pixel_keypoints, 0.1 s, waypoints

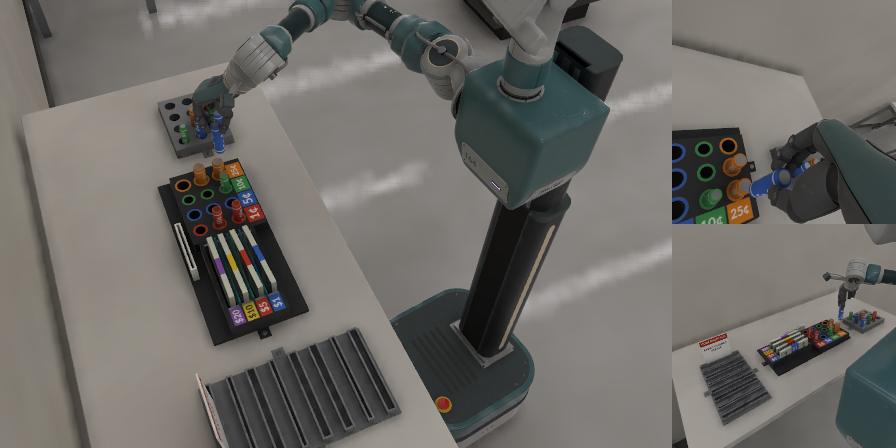R -255 -207 1417, -2 61 79, -94 -27 18, 14, tips 15 32 124, 24 60 125, 6 61 125, -10 43 56, -22 41 51. Base. Camera 1179, 1 -61 -79

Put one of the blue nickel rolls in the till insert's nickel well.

R378321481390387483381384481t501513496i499494497m501493498r500500500l501498502 B500500500
